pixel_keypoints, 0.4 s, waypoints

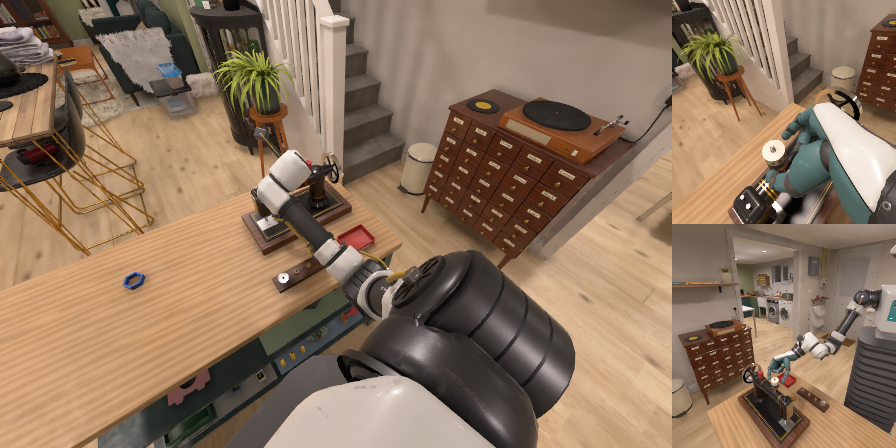R -173 -161 783, -61 19 77, 51 -65 56, 31, tips 15 15 124, 15 78 126, 6 44 74, -10 40 66, -22 39 59. Base. Head -49 49. Camera 731, 0 -66 -76

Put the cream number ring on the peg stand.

R460395508434426504446411510t500500500i500500500m500500500r500500500l501500499 B500500500 E501500
